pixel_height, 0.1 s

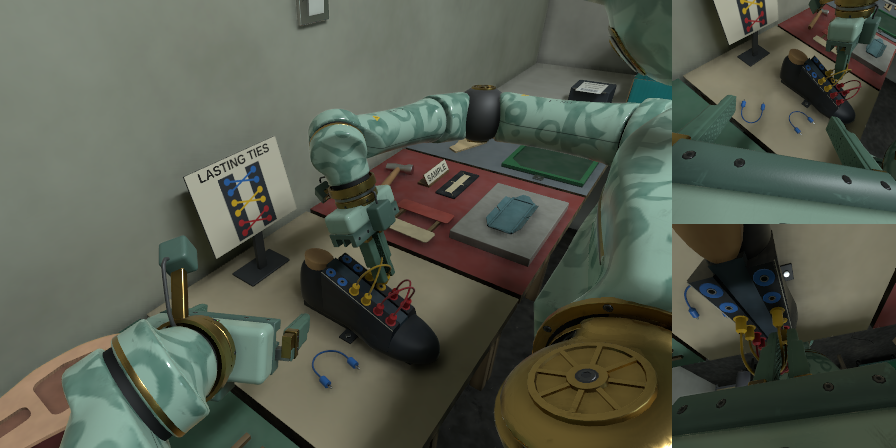R 57 439 527, 31 92 -23, 61 -1 79, 10. L -109 359 353, 13 54 83, 99 0 -16, 110. Base. Camera 549, -2 55 83, 100 3 0

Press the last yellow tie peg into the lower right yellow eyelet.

R382270110499500499490 L249319190 B500500500
